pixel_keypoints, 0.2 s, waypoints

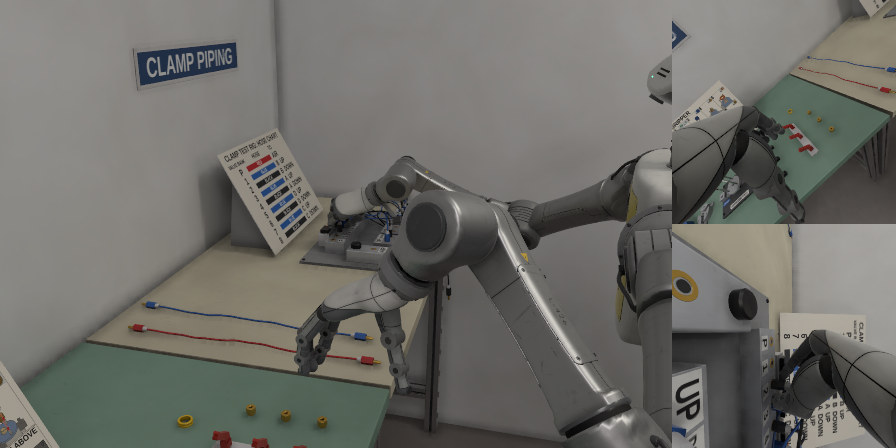R 12 5 1717, -22 44 87, -96 5 -27, 11, tips 15 30 134, 17 68 135, 7 47 75, -11 45 67. L 29 179 776, 1 95 32, 89 13 -43, 104, tips 9 10 133, 25 -112 135, 7 -113 135, -11 -113 131. Base. Camera 1469, -1 -95 -32

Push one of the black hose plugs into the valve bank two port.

R516464486513495488499495486t500500500i498506501m500500501r501498504 L522581500 B500500500
